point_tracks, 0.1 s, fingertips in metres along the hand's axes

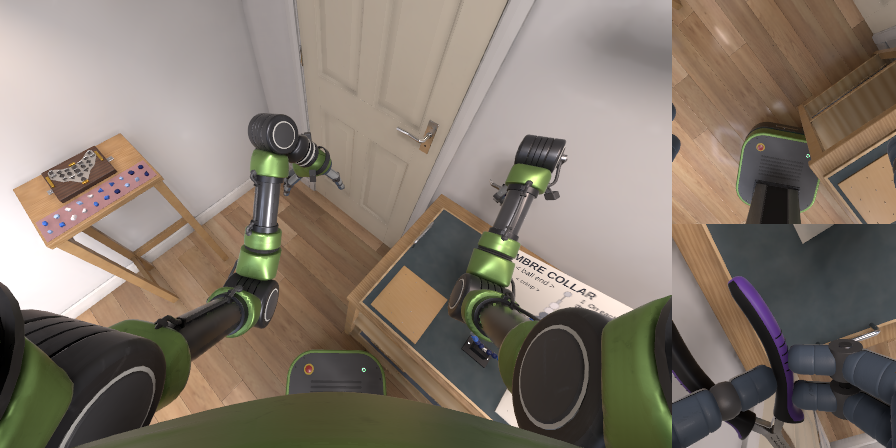R 496 -69 798, 0 50 87, -86 44 -25, 5, tips 0 -12 128, 12 10 130, -12 11 130. L -61 -101 742, -4 35 94, 100 -6 7, 126, tips 0 75 145, 12 -74 147, -12 -74 147. Base. Camera 1769, 0 -50 -87
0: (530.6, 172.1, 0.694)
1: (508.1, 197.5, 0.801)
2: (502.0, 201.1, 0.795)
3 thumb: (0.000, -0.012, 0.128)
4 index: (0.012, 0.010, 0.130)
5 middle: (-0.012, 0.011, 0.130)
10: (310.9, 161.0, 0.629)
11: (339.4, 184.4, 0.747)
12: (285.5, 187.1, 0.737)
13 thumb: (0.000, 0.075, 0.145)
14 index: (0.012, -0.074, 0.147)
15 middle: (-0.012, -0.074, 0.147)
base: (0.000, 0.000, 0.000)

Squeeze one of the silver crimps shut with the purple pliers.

0: (530.6, 172.0, 0.694)
1: (507.5, 197.8, 0.801)
2: (502.7, 200.6, 0.796)
3 thumb: (0.000, -0.007, 0.125)
4 index: (0.012, 0.006, 0.128)
5 middle: (-0.012, 0.007, 0.128)
10: (310.9, 161.1, 0.629)
11: (339.4, 184.5, 0.746)
12: (285.4, 187.2, 0.736)
13 thumb: (0.000, 0.075, 0.146)
14 index: (0.012, -0.074, 0.146)
